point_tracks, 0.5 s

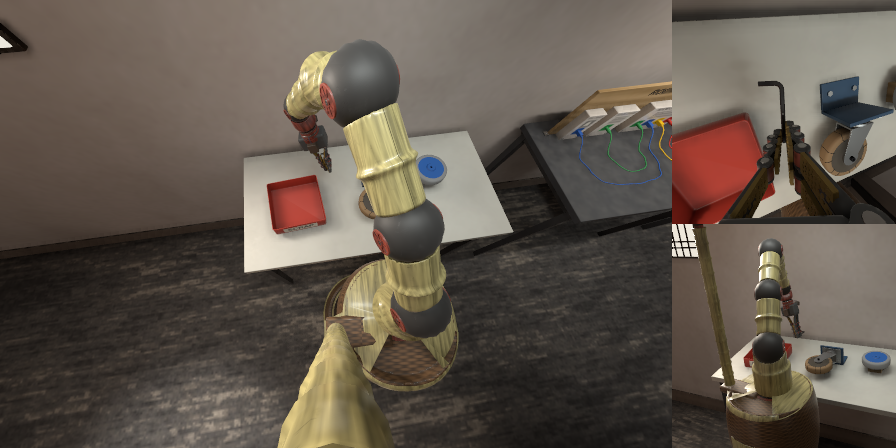R -37 -236 912, 28 42 86, 96 -12 -26, 5. Camera 1724, 0 -36 -93
0: (315.3, 143.8, 0.808)
1: (323.0, 165.7, 0.915)
2: (329.0, 164.5, 0.909)

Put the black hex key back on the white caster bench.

0: (308.3, 148.0, 0.888)
1: (309.1, 165.6, 1.001)
2: (313.4, 166.6, 0.999)
